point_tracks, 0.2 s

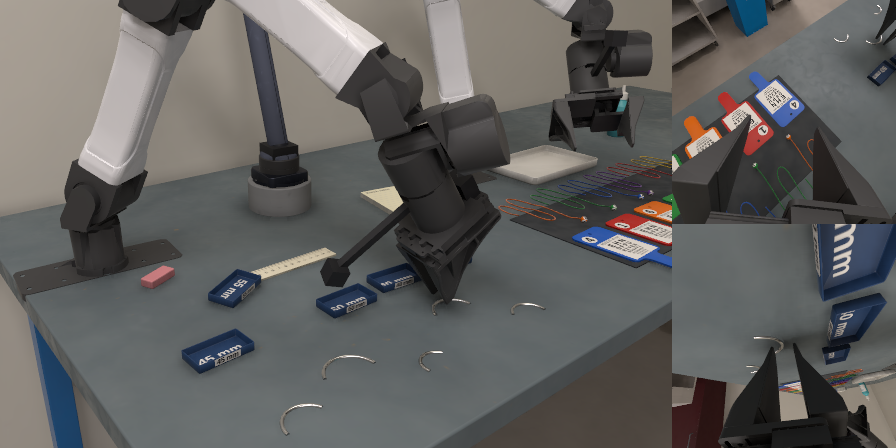R 121 77 762, 44 66 61, -51 -37 77, 22. L 386 -120 946, -3 93 -38, -98 5 21, 75. Camera 381, 1 -92 -39
0: (399.3, 221.1, 0.689)
1: (450.5, 297.4, 0.746)
2: (427.4, 281.1, 0.779)
10: (592.2, 70.5, 0.991)
11: (567.2, 142.5, 0.956)
12: (637.0, 137.4, 0.936)

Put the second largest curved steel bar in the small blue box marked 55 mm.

0: (398.6, 222.3, 0.690)
1: (450.0, 298.4, 0.746)
2: (426.8, 282.1, 0.779)
